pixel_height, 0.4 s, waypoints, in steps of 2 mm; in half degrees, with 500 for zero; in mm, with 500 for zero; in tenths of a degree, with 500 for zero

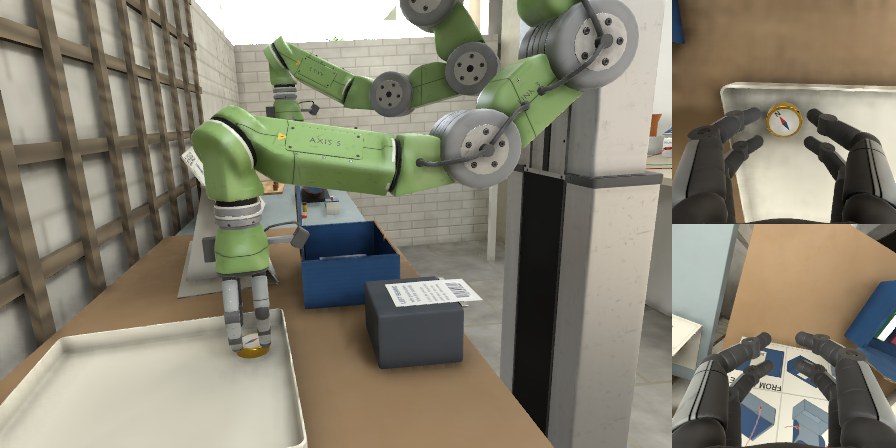R -124 95 1115, 0 100 0, 50 0 -87, 26, tips 18 -21 147, 18 21 146, -18 21 146, -18 -21 146. L -134 275 541, 0 100 0, 20 0 -98, 50, tips 18 33 146, 18 -33 146, -18 -32 146, -18 33 146. Base. Camera 1112, -1 24 97, 100 5 0

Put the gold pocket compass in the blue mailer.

R289158509500500500499t500500500i500500500m500500500r500500500 L251340409500500500499t500500500i500500500m500500500r500500500 B500500500
